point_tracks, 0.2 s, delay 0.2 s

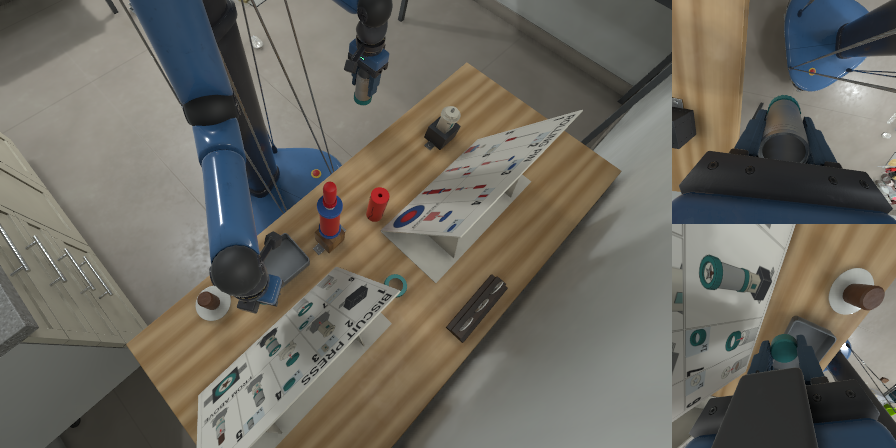R -153 152 722, -2 37 93, -97 -22 7, 36. L 79 -385 939, -2 37 93, -72 -65 24, 48. Base. Camera 842, 2 -37 -93
0: (250.9, 282.9, 0.611)
1: (275.7, 297.3, 0.720)
2: (250.3, 291.2, 0.724)
10: (368.4, 47.2, 0.828)
11: (354.6, 77.3, 0.947)
12: (372.7, 90.8, 0.931)
base: (0.000, 0.000, 0.000)

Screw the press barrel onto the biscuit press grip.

0: (250.7, 283.2, 0.611)
1: (267.4, 295.6, 0.722)
2: (258.4, 293.4, 0.723)
10: (368.4, 47.3, 0.827)
11: (355.6, 78.1, 0.946)
12: (371.6, 90.1, 0.932)
base: (-0.020, 0.004, 0.138)
